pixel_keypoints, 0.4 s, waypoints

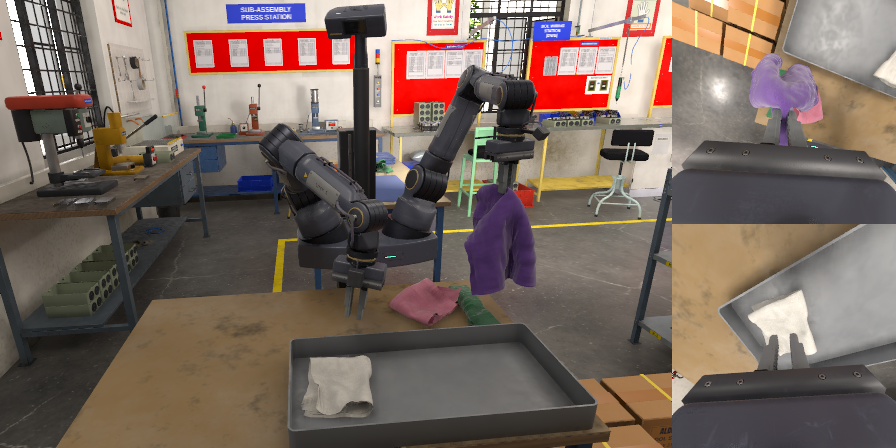R 40 197 971, -11 96 25, 95 18 -24, 16. L 425 -90 1088, 2 95 32, -94 13 -31, 9. Base. Camera 665, -3 -95 -32

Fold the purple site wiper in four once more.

R504529509501602514516605505 L665367493657441493664439493 B500501500
